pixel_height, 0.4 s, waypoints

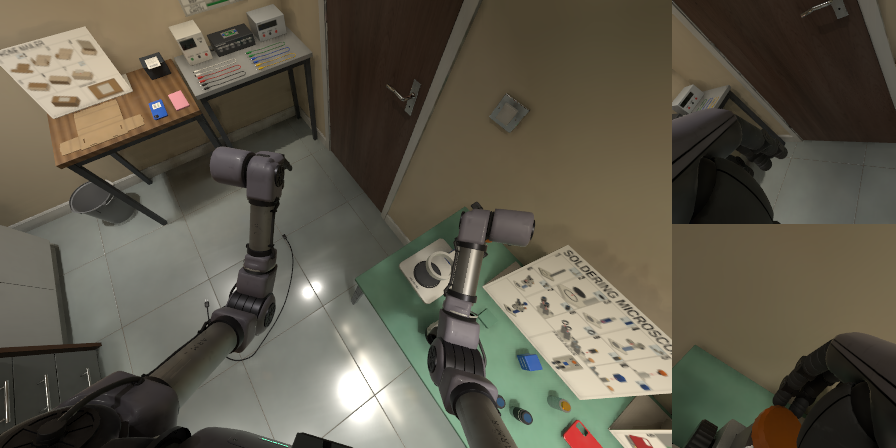R 457 645 258, 0 100 -1, 88 0 47, 46, tips 14 16 124, 23 77 125, 5 77 125, -13 72 122, -34 73 109. L -164 570 394, 0 100 0, -23 0 -97, 96, tips 15 12 123, 26 -105 124, 5 -106 125, -16 -106 122, -40 -102 103. Base. Head 13 65. Camera 922, 0 91 42, 100 0 0

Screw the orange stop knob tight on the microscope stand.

R488234276500401501501t500499500i500500500m500500500r499505500l499504500 L279182351500500500500 B500500500
